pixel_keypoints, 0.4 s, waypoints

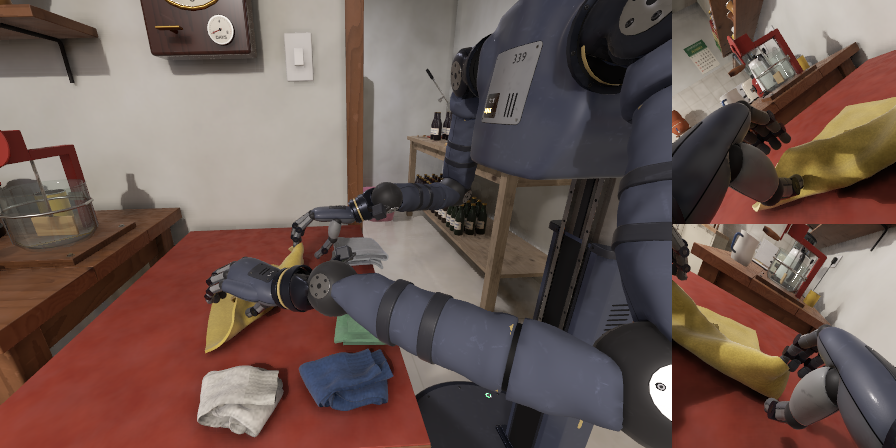R -66 57 738, -49 85 21, -87 -47 -10, 43, tips 15 19 125, 21 76 125, 4 78 126, -13 75 122, -28 77 109. L -171 134 542, -50 64 59, 75 66 -8, 40, tips 15 -19 124, 21 -74 125, 4 -74 125, -13 -74 121, -27 -77 110. Base. Camera 1161, -3 -94 -35

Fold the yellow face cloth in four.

R498452503487525507466511507t500499500i500499500m500496500r500501500l500500500 L420544434413633432383598434t500500500i500499500m500499500r500499500l500500500 B500500500
